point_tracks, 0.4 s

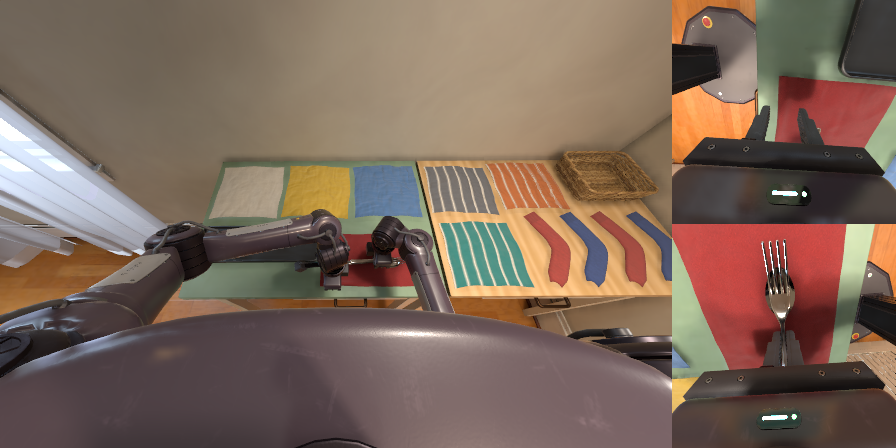R 139 124 770, 0 50 87, 0 87 -50, 7. L -9 177 723, 0 50 87, 0 -87 50, 40. Base. Head 0 60. Camera 1548, 0 -49 -87
0: (381.6, 244.6, 0.666)
1: (374.9, 255.3, 0.777)
2: (375.7, 262.7, 0.763)
10: (331.6, 265.5, 0.619)
11: (332.2, 268.8, 0.738)
12: (332.1, 287.1, 0.708)
base: (0.000, 0.000, 0.000)
head: (0.001, 1.051)

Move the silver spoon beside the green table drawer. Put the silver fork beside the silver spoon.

0: (381.0, 245.0, 0.668)
1: (374.5, 256.4, 0.777)
2: (375.0, 262.0, 0.767)
10: (331.6, 265.6, 0.619)
11: (332.2, 268.9, 0.738)
12: (332.1, 287.2, 0.708)
head: (0.001, 1.049)
